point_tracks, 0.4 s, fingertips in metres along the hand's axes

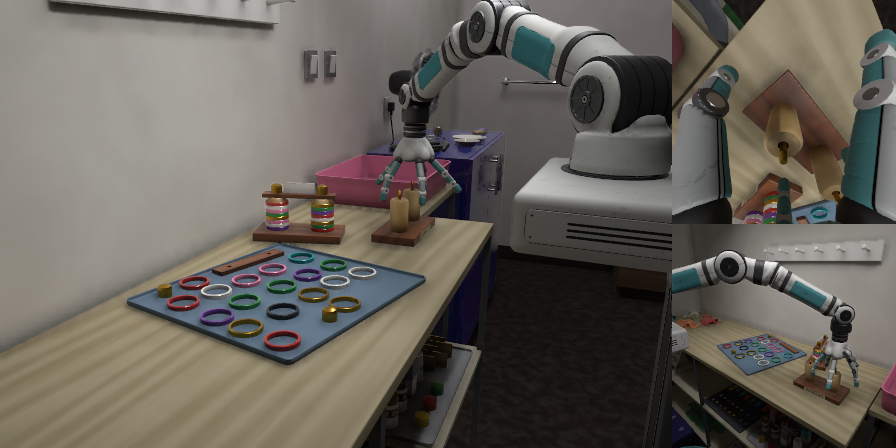R 203 -83 1596, 0 96 27, -45 24 -86, 158, tips 0 -89 147, 112 -36 130, 52 72 147, -52 72 147, -112 -36 130. Base. Camera 443, 0 -96 -27
0: (413.1, 146.7, 1.564)
1: (422.6, 185.6, 1.673)
2: (399.4, 198.6, 1.520)
3 thumb: (0.000, -0.089, 0.147)
4 index: (0.112, -0.036, 0.130)
5 middle: (0.052, 0.072, 0.147)
6 ring: (-0.052, 0.072, 0.147)
7 little: (-0.112, -0.036, 0.130)
base: (0.000, 0.000, 0.000)

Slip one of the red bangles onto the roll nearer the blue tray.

0: (405.2, 125.5, 1.522)
1: (414.4, 167.6, 1.618)
2: (392.2, 177.3, 1.491)
3 thumb: (0.000, -0.072, 0.147)
4 index: (0.113, -0.036, 0.129)
5 middle: (0.042, 0.058, 0.147)
6 ring: (-0.042, 0.058, 0.147)
7 little: (-0.113, -0.037, 0.129)
